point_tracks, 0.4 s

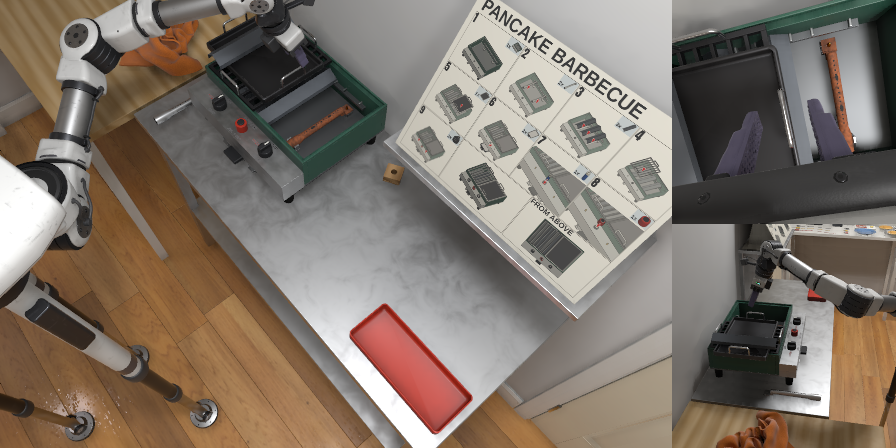R -94 -395 1217, 25 24 94, 66 67 -35, 45. Base. Camera 1133, 0 -47 -88
0: (276.2, 22.7, 1.105)
1: (286.0, 46.1, 1.229)
2: (303.4, 61.4, 1.206)
base: (0.000, 0.000, 0.000)

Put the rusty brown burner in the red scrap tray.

0: (301.6, 56.5, 1.113)
1: (308.9, 76.4, 1.237)
2: (326.6, 92.2, 1.214)
